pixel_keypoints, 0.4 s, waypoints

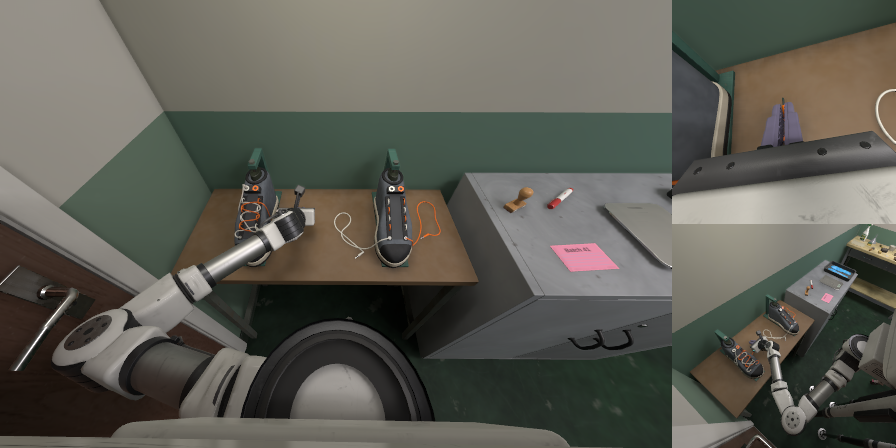R -121 -46 777, 0 -24 97, 100 1 0, 4. Base. Camera 602, 0 -63 -77

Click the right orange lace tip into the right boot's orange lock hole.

R448430362455447389459447388
